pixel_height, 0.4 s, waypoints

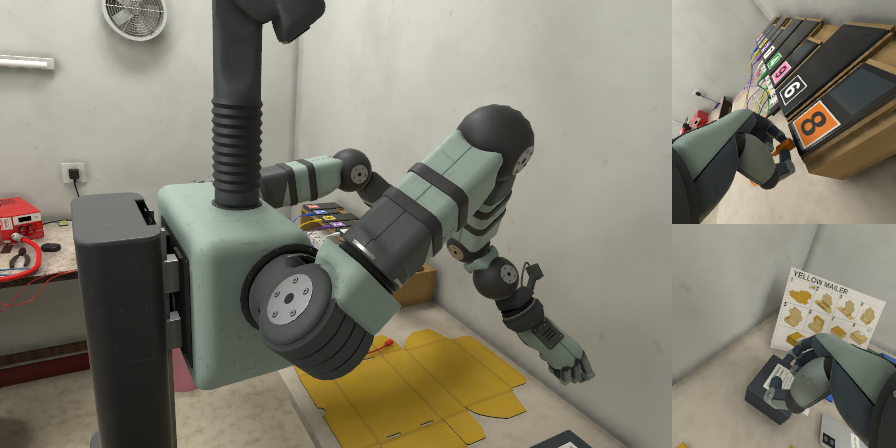R 415 445 604, 43 87 24, 51 -1 -86, 11, tips 14 23 91, 15 56 92, 5 36 62, -8 34 55. L 174 545 1140, 5 100 4, 60 0 -80, 0, tips 9 -31 89, 15 -46 93, 5 -38 53, -8 -37 47. Base. Camera 647, 3 33 94, 100 -8 0

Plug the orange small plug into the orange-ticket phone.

R564371202500500500501t500500500i500500500m500500500r500500499 L382273102500501500504t500506499i499494499m500500501r500500501 B500500500
